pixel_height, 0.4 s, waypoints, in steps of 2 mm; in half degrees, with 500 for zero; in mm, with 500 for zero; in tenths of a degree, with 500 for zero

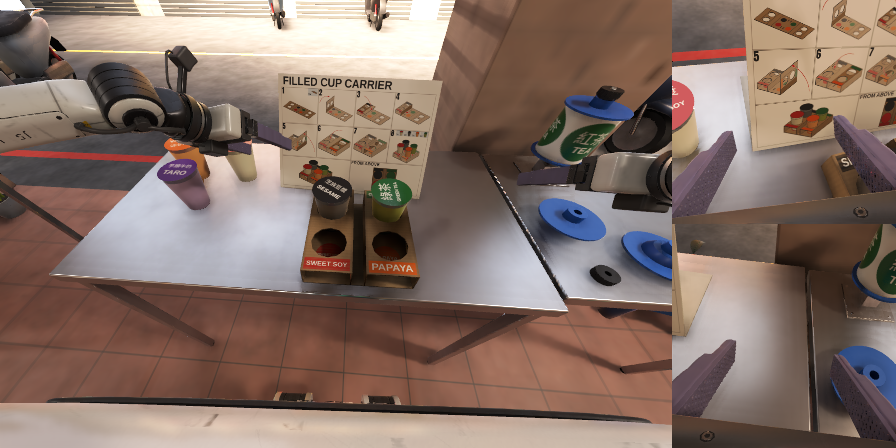R 423 280 338, 10 67 74, 99 0 -14, 101. L -163 286 471, 37 65 66, 93 -27 -26, 104. Base. Camera 1266, 0 77 64, 100 0 0

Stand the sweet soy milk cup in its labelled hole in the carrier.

R555181493 L223136481492474532499 B500500500
